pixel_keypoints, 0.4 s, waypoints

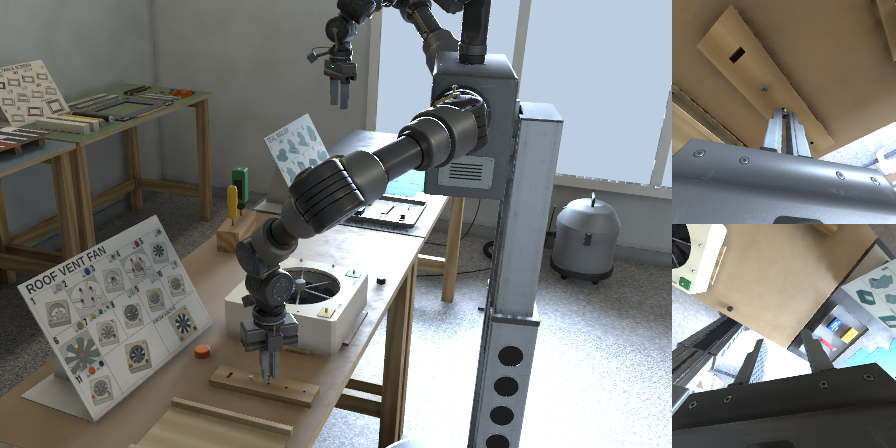R 9 -351 1990, -3 93 38, -48 -34 81, 48. L -140 311 1438, -4 93 38, 93 -11 35, 8. Base. Camera 878, 3 -93 -38

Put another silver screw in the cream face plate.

R503256500 L456548560459620557451622559 B500500500
